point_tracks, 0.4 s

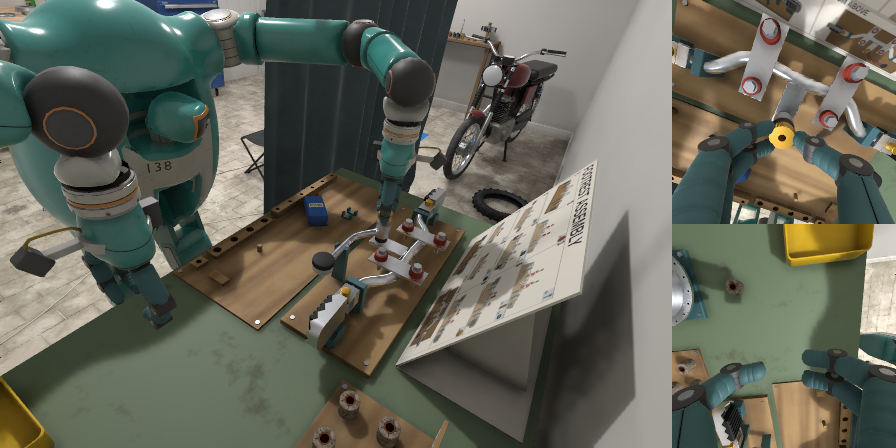R -234 99 437, -9 81 58, -80 -41 45, 34, tips 0 -26 130, 12 25 131, -12 25 130. L 94 -24 691, -8 81 59, -23 56 -80, 18, tips 0 18 145, 12 -18 146, -12 -17 146. Base. Camera 1346, 9 -81 -57
0: (113.5, 224.7, 0.367)
1: (152.3, 317.8, 0.425)
2: (127.1, 294.6, 0.449)
3: (0.000, -0.026, 0.130)
4: (0.012, 0.025, 0.131)
5: (-0.012, 0.025, 0.130)
10: (396.0, 151.7, 0.621)
11: (383.6, 215.6, 0.676)
12: (386.0, 204.9, 0.707)
13: (0.000, 0.018, 0.145)
14: (0.012, -0.018, 0.146)
15: (-0.012, -0.017, 0.146)
base: (0.000, 0.000, 0.000)

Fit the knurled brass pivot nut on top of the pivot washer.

0: (113.5, 224.6, 0.367)
1: (152.3, 317.7, 0.425)
2: (127.1, 294.6, 0.449)
3: (0.000, -0.026, 0.129)
10: (395.2, 153.1, 0.623)
11: (382.9, 214.5, 0.684)
12: (385.7, 208.2, 0.702)
13: (0.000, 0.005, 0.140)
14: (0.012, -0.007, 0.141)
15: (-0.012, -0.007, 0.143)
